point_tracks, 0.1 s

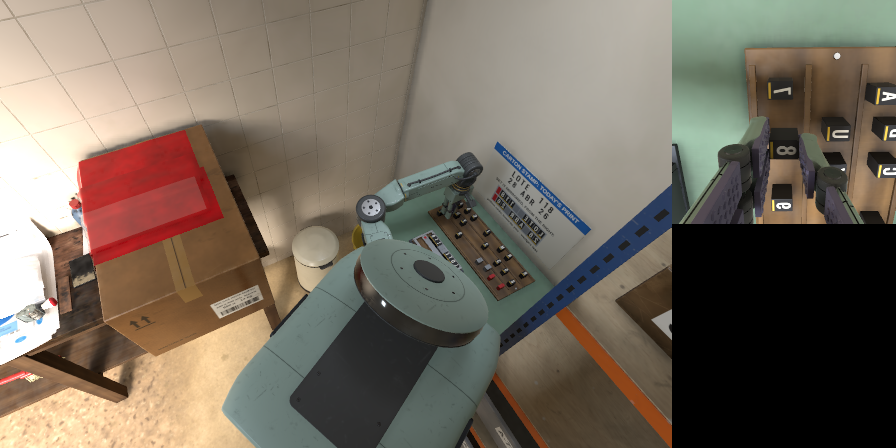R 436 -51 1421, 0 57 82, 90 -36 25, 21. Base. Camera 1209, 0 -57 -82
0: (457.5, 189.7, 1.322)
1: (444.5, 211.6, 1.416)
2: (453.4, 207.8, 1.426)
base: (0.000, 0.000, 0.000)

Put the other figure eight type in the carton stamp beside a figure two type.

0: (459.0, 189.1, 1.273)
1: (446.2, 211.7, 1.367)
2: (454.4, 208.2, 1.376)
